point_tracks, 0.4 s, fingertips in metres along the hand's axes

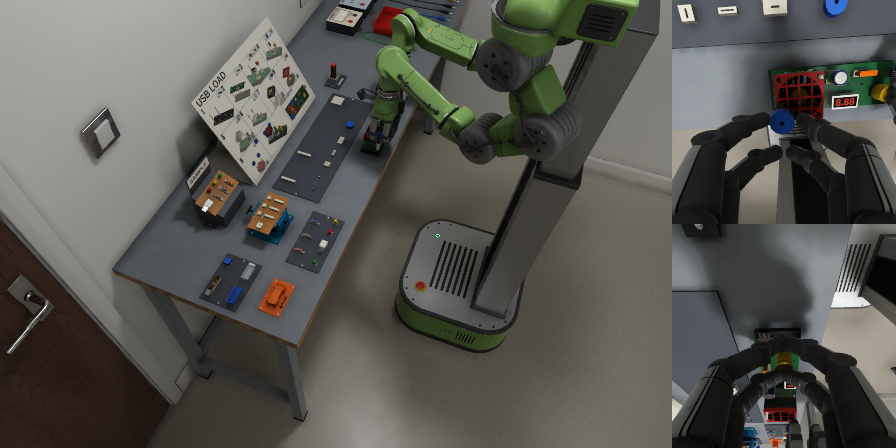R 170 -363 1602, -13 81 57, 93 31 -21, 0, tips 18 -7 146, 18 6 146, -18 5 145, -18 -8 145. L 142 -260 1494, 0 59 81, 47 -72 52, 25, tips 18 19 146, 18 -22 147, -18 -8 143, -18 10 143. Base. Camera 1997, -1 -58 -81
0: (396.8, 70.0, 1.534)
1: (386.0, 106.7, 1.604)
2: (392.0, 108.3, 1.600)
3 thumb: (0.018, -0.007, 0.146)
4 index: (0.018, 0.006, 0.146)
5 middle: (-0.018, 0.005, 0.145)
6 ring: (-0.018, -0.008, 0.145)
10: (386.5, 102.2, 1.396)
11: (386.5, 129.3, 1.505)
12: (380.1, 138.9, 1.482)
13 thumb: (0.018, 0.019, 0.146)
14 index: (0.018, -0.022, 0.147)
15 middle: (-0.018, -0.008, 0.143)
16 ring: (-0.018, 0.010, 0.143)
base: (0.000, 0.000, 0.000)

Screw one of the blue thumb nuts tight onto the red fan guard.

0: (396.6, 72.3, 1.539)
1: (386.3, 108.7, 1.611)
2: (392.3, 110.3, 1.606)
3 thumb: (0.018, -0.004, 0.145)
4 index: (0.018, 0.003, 0.145)
5 middle: (-0.018, 0.002, 0.144)
6 ring: (-0.018, -0.004, 0.144)
10: (386.0, 98.5, 1.406)
11: (378.9, 125.1, 1.517)
12: (387.0, 135.8, 1.490)
13 thumb: (0.018, 0.022, 0.146)
14 index: (0.018, -0.023, 0.147)
15 middle: (-0.018, -0.022, 0.146)
16 ring: (-0.018, 0.022, 0.146)
